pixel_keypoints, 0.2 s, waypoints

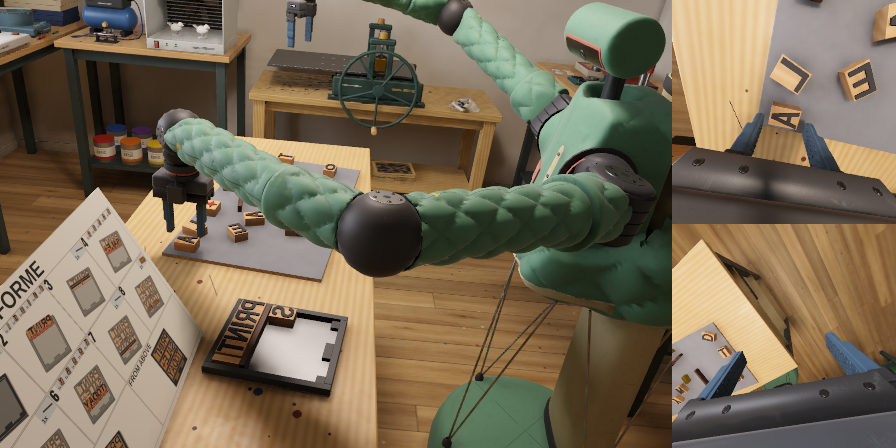R -113 -571 1756, -8 87 48, 39 -42 82, 110. L -311 8 1170, -8 87 48, 98 15 -10, 55. Base. Camera 652, 8 -87 -48

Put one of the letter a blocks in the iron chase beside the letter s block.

R465164500 L347428501 B500500500
